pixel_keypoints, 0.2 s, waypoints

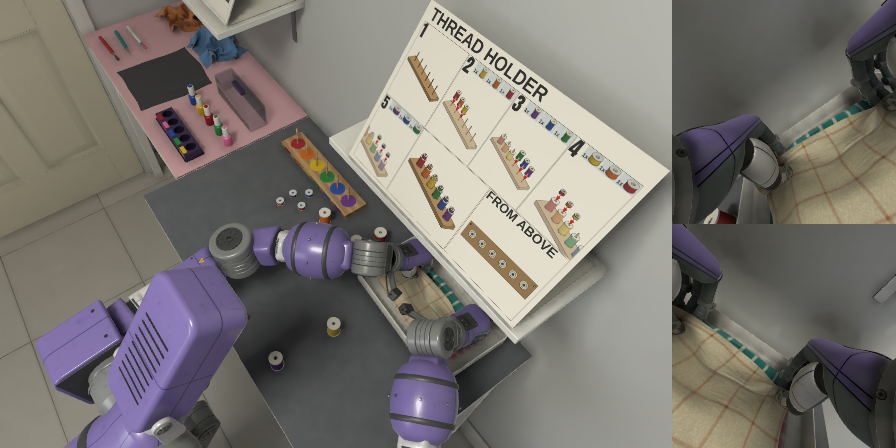R 280 234 1101, 15 48 87, 83 -53 15, 0, tips 16 42 122, 21 56 124, 4 58 125, -12 54 122. L 190 116 1180, 14 48 87, -84 53 -15, 0, tips 16 -42 122, 21 -56 125, 4 -56 124, -12 -52 122. Base. Camera 1081, 0 -56 -83

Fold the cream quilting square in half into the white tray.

R632629506623661505632650505t500504499i500497499m500500500r500502500 L581538505577575504586567505t501496498i500505498m500501500r500498500 B500500500
